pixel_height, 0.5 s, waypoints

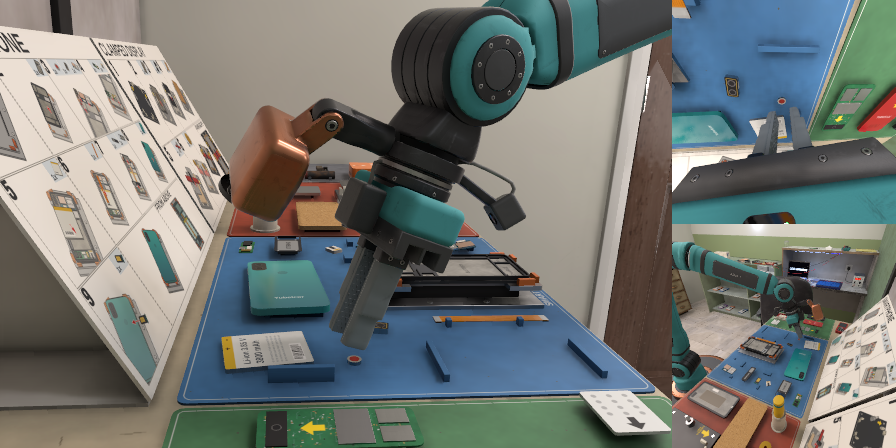R 19 206 441, -35 93 -12, 35 0 -94, 18. Camera 240, 1 26 96, 100 -3 0

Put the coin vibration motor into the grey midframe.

R350346015500500500500
